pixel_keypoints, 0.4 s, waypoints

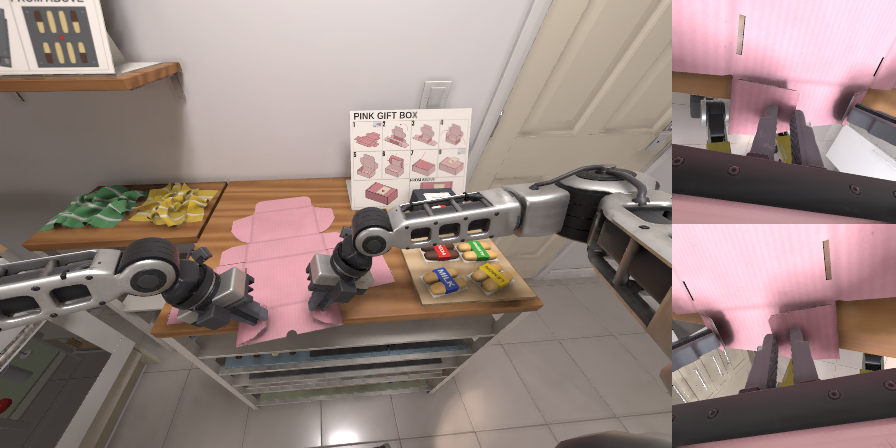R -35 164 459, -44 73 53, 87 21 44, 15. L -155 181 439, 44 60 67, 87 -46 -16, 15. Base. Head -10 42. Camera 464, 0 -74 -67

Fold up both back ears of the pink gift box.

R524489456484556465517558491 L336528424407575442371596442 B500500500 E501500
